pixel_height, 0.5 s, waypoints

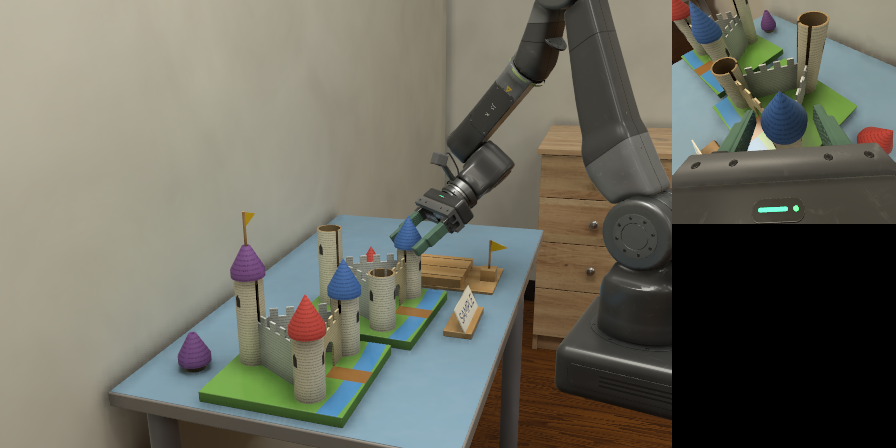R 121 441 1296, -75 54 -37, -44 0 90, 71. Base. Camera 566, -1 30 96, 100 3 0

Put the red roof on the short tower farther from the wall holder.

R411235137500500500502 B500500500
